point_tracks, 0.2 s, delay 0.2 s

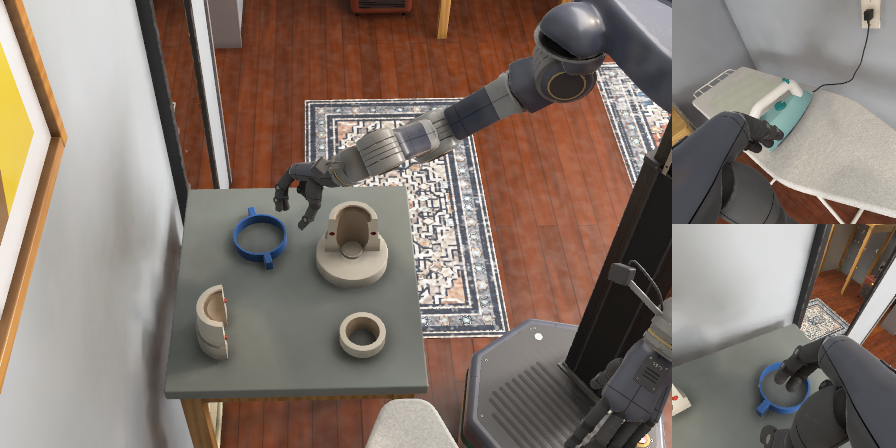R -79 -19 1554, -34 80 50, -64 -58 50, 42, tips 15 18 125, 23 75 125, 6 75 126, -10 40 66, -21 39 59. L 342 259 1152, -34 57 75, 45 -60 66, 96, tips 15 12 123, 21 -106 124, 4 -106 125, -13 -107 122, -28 -104 102. Base. Camera 1358, 0 -65 -76
0: (313.4, 157.9, 1.494)
1: (302.5, 222.3, 1.538)
2: (281.7, 202.8, 1.569)
3: (0.015, 0.018, 0.125)
4: (0.023, 0.075, 0.125)
5: (0.006, 0.075, 0.126)
6: (-0.010, 0.040, 0.066)
7: (-0.021, 0.039, 0.059)
10: (639.4, 374.6, 1.062)
11: (596.2, 382.0, 1.190)
12: (574.6, 445.7, 1.113)
13: (0.015, 0.012, 0.123)
14: (0.021, -0.106, 0.124)
15: (0.004, -0.106, 0.125)
16: (-0.013, -0.107, 0.122)
17: (-0.028, -0.104, 0.102)
base: (0.000, 0.000, 0.000)

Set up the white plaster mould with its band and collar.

0: (265.6, 181.3, 1.468)
1: (258.4, 247.6, 1.508)
2: (234.8, 229.6, 1.535)
3: (0.015, 0.019, 0.125)
4: (0.023, 0.074, 0.125)
6: (-0.010, 0.040, 0.067)
10: (639.7, 374.5, 1.062)
11: (596.4, 381.9, 1.190)
12: (574.8, 445.6, 1.113)
